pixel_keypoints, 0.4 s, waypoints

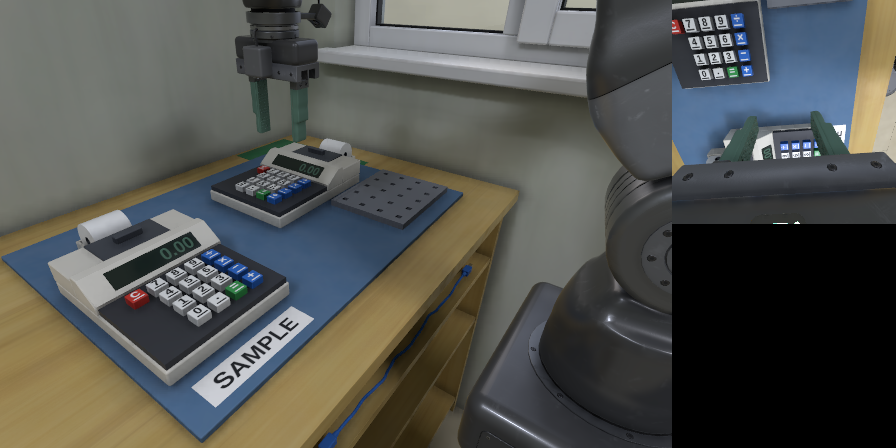R -81 -141 586, -1 86 50, 81 30 -50, 60. Base. Camera 377, 1 -86 -50

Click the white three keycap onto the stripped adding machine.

done
